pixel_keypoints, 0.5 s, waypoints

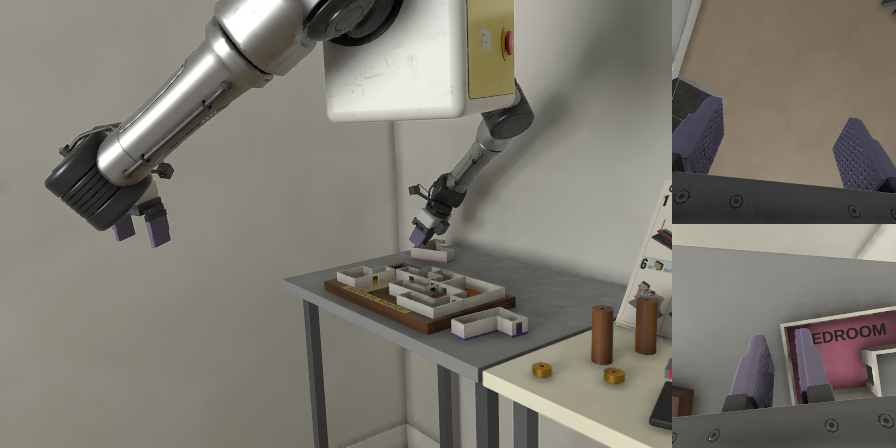R 231 42 1758, -38 74 55, 67 -19 72, 22. L -358 20 1173, 14 93 34, 80 10 -59, 94. Base. Camera 462, -6 -98 -20

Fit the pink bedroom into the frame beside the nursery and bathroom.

R602483501 L291423500 B500500500
